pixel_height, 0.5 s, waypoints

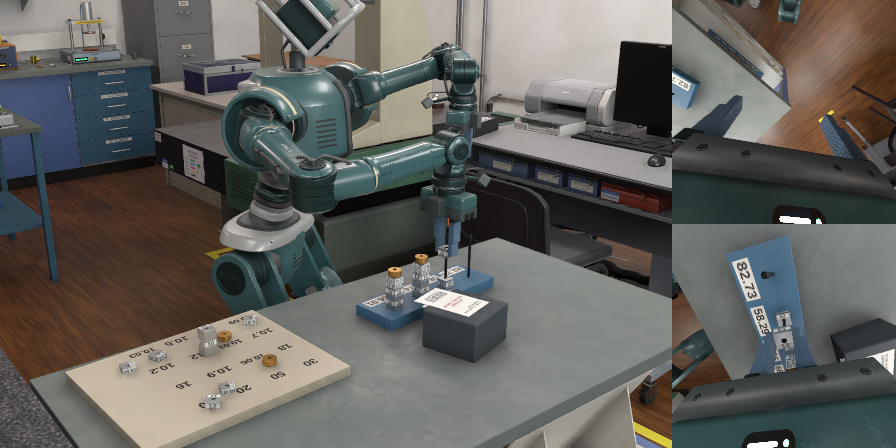R 217 566 1511, 0 100 0, 66 0 -75, 23. L 297 469 1877, 0 100 0, 41 0 91, 110. Base. Camera 678, 0 32 95, 100 1 0

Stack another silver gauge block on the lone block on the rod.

R445260083500500500495 L459156210 B500500500
